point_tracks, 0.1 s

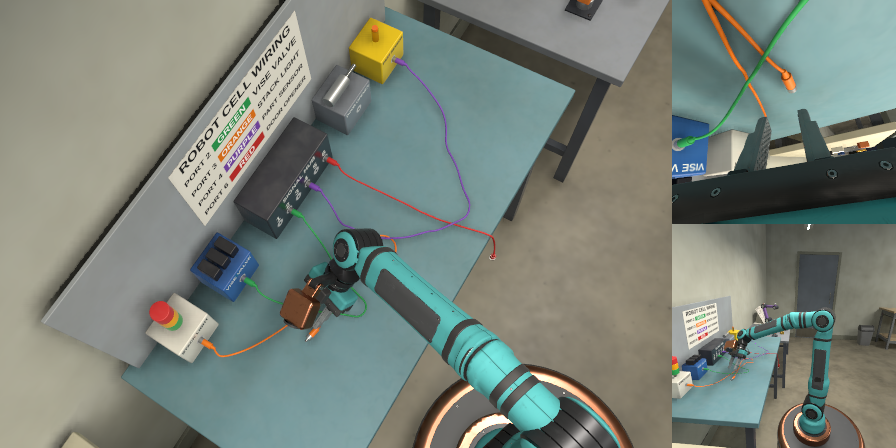R -53 206 1534, -44 69 58, 65 69 -33, 32. Camera 2381, -10 -37 -92
0: (334.9, 280.7, 1.465)
1: (304.0, 306.7, 1.543)
2: (318.8, 323.8, 1.525)

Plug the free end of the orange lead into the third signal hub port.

0: (330.4, 289.9, 1.477)
1: (302.4, 319.6, 1.551)
2: (319.1, 334.7, 1.534)
